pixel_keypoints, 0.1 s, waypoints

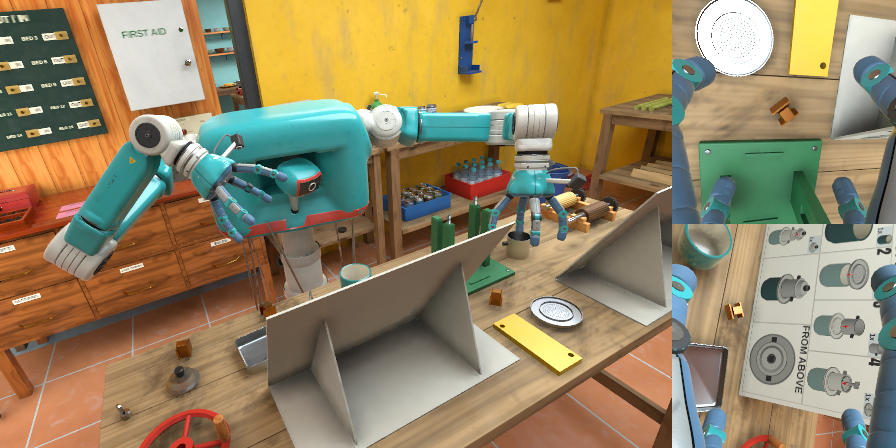R -141 -29 697, 79 59 16, -3 31 -95, 126, tips 0 -73 123, 72 0 123, 0 72 123, -72 0 123. L 379 19 758, 2 99 17, -24 17 -96, 109, tips 0 62 124, 61 0 124, 0 -61 124, -61 0 124. Base. Camera 1358, -11 -90 -43

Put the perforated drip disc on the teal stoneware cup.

R367416502430460502412492502 L704458480721566489681531499t500501500i501500500m500499500r500500500 B499500499
